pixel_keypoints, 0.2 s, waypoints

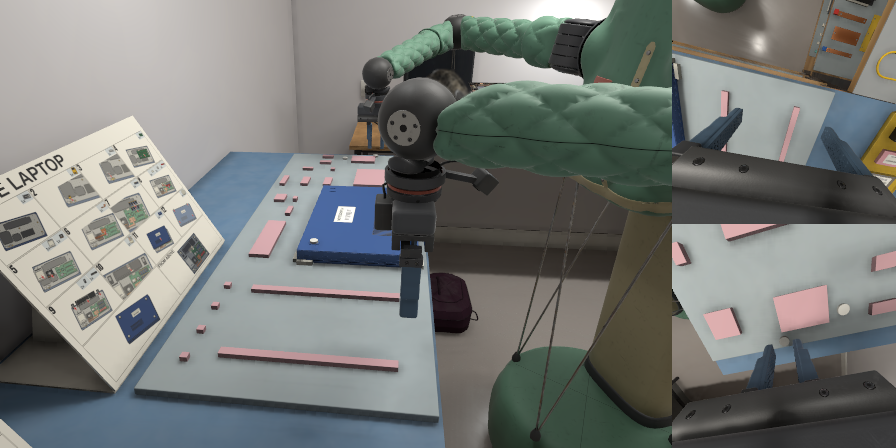R 122 -243 1438, 1 90 44, -99 -4 12, 26. L 94 72 610, 2 90 44, -13 44 -89, 110. Base. Camera 467, -1 -90 -44

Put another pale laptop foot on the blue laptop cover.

R540329505 L576454500571627500571544500 B500500500
